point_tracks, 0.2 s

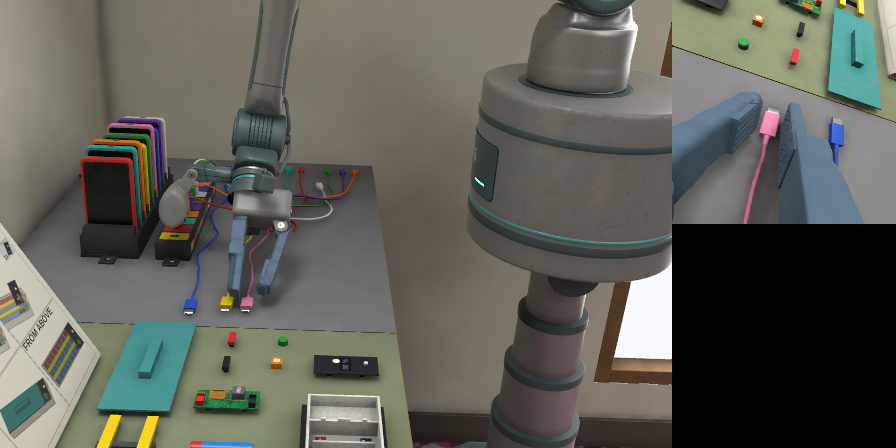R -132 87 1052, -6 90 -44, -99 -9 -5, 22. Base. Camera 539, 4 -91 -40
0: (249.0, 208.6, 1.105)
1: (254.7, 286.7, 1.053)
2: (224.7, 284.1, 1.051)
base: (0.000, 0.000, 0.000)

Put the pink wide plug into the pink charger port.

0: (249.1, 213.0, 1.107)
1: (254.7, 291.1, 1.056)
2: (224.8, 288.6, 1.054)
